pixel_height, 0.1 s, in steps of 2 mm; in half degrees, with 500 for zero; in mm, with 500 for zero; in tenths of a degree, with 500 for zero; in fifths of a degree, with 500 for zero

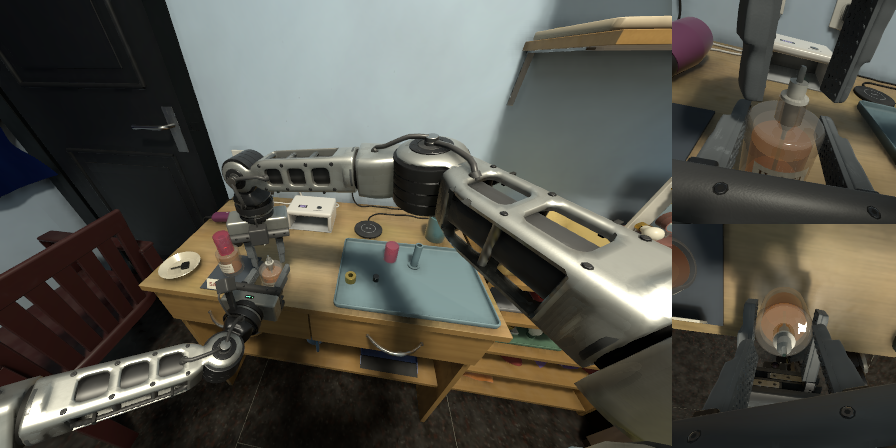R -153 363 366, 0 100 0, 98 0 22, 48. L -152 406 373, 17 6 98, 99 0 -17, 55. Base. Head -17 36. Camera 1213, 0 59 81, 100 0 0

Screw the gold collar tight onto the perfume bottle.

R267256427 L272268403500500500490
